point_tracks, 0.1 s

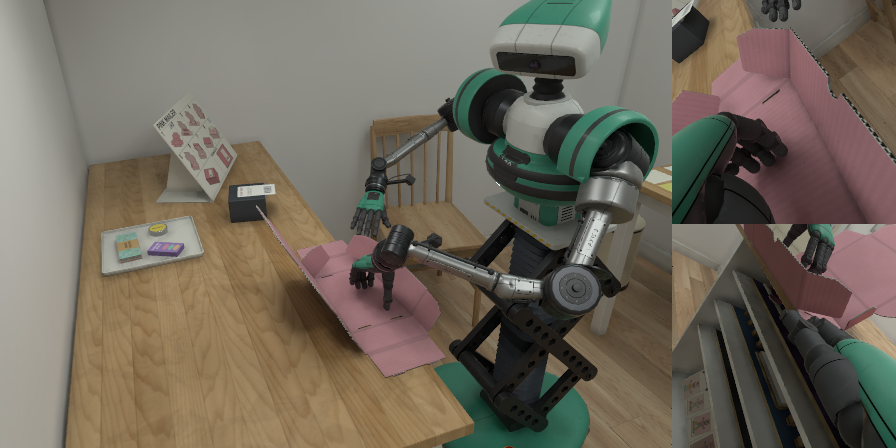R 115 39 1570, -4 99 13, -21 12 -97, 30, tips 57 103 74, 27 144 96, 5 154 102, -18 145 97, -40 124 84. L 96 161 1244, 1 87 49, 39 45 -80, 76, tips 15 -1 124, 21 -93 125, 4 -92 125, -13 -93 122, -28 -94 107. Base. Camera 1605, -2 -88 -47
0: (376.3, 195.4, 1.554)
1: (375.3, 235.0, 1.594)
2: (372.9, 237.5, 1.545)
3: (0.057, 0.103, 0.074)
4: (0.027, 0.144, 0.096)
5: (0.005, 0.154, 0.102)
6: (-0.018, 0.145, 0.097)
7: (-0.040, 0.124, 0.084)
10: (377.9, 248.5, 1.185)
11: (386.1, 304.0, 1.205)
12: (367.2, 281.2, 1.282)
13: (0.015, -0.001, 0.124)
14: (0.021, -0.093, 0.125)
15: (0.004, -0.092, 0.125)
16: (-0.013, -0.093, 0.122)
17: (-0.028, -0.094, 0.107)
base: (0.000, 0.000, 0.000)

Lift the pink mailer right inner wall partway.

0: (376.4, 195.5, 1.554)
1: (375.5, 235.1, 1.594)
2: (373.1, 237.5, 1.546)
3: (0.056, 0.104, 0.074)
5: (0.004, 0.153, 0.102)
6: (-0.017, 0.144, 0.098)
7: (-0.041, 0.125, 0.083)
10: (366.0, 250.6, 1.174)
11: (374.9, 306.4, 1.195)
12: (355.8, 283.5, 1.271)
14: (0.021, -0.092, 0.125)
17: (-0.028, -0.094, 0.108)
